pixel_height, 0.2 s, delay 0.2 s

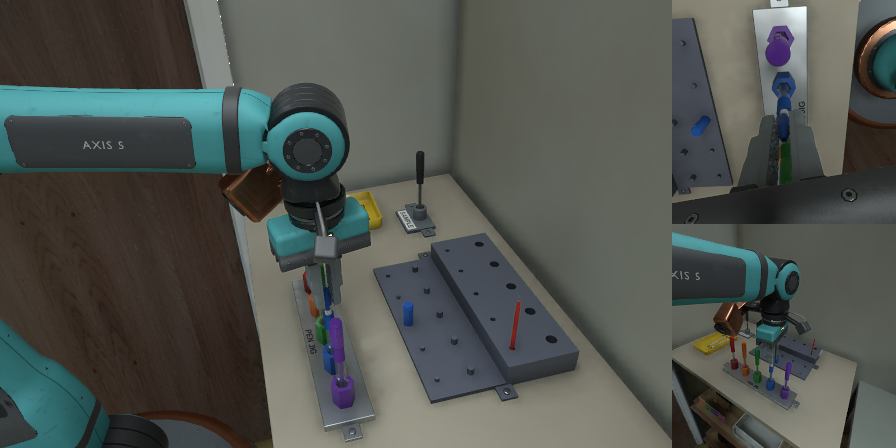R -48 451 513, 0 100 0, -93 0 -37, 11. Camera 597, -4 56 83, 100 8 0

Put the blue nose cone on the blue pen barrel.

R326302133500500500498
